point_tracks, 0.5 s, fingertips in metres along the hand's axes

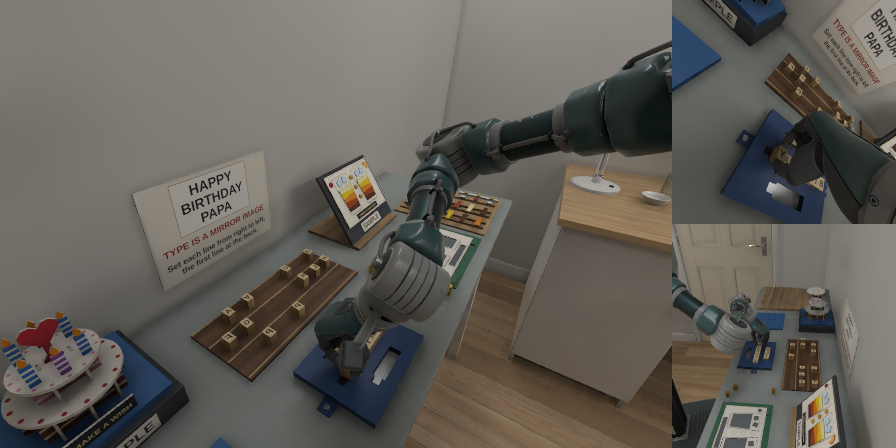R 16 222 514, 14 86 49, -82 -17 55, 9, tips 15 30 124, 15 63 125, 7 45 62, -10 43 56, -22 42 51. Base. Camera 1284, 1 -87 -49
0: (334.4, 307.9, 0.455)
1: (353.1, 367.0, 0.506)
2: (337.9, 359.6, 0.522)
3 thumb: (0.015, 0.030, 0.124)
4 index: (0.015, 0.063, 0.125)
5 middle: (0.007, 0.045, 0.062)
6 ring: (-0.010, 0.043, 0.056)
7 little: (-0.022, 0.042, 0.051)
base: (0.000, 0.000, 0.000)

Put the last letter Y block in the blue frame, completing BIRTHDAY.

0: (346.0, 311.1, 0.456)
1: (351.3, 368.9, 0.512)
2: (340.7, 362.8, 0.522)
3 thumb: (0.016, 0.039, 0.121)
4 index: (0.017, 0.054, 0.122)
6 ring: (-0.011, 0.044, 0.055)
7 little: (-0.021, 0.041, 0.051)
